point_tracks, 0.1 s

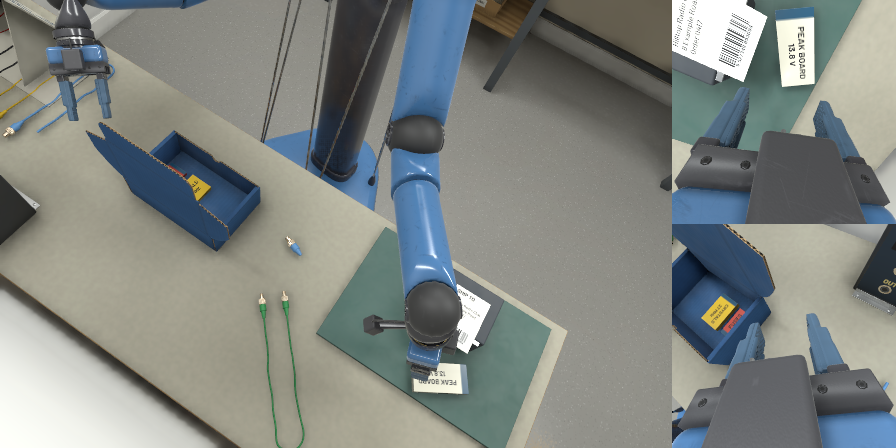R -485 -218 909, 8 97 24, -97 13 -19, 50. L 159 227 823, 12 50 86, -29 84 -45, 76. Base. Camera 1754, 13 -43 -89
0: (75.8, 48.0, 0.880)
1: (107.9, 111.1, 0.916)
2: (69.4, 114.0, 0.902)
10: (427.7, 330.4, 0.720)
11: (418.2, 377.1, 0.802)
12: (429.4, 325.1, 0.845)
base: (0.000, 0.000, 0.000)

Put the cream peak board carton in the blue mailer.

0: (75.7, 48.0, 0.880)
1: (107.8, 111.1, 0.916)
2: (69.4, 114.0, 0.902)
10: (450.5, 355.1, 0.709)
11: (445.1, 396.7, 0.794)
12: (443.1, 340.6, 0.836)
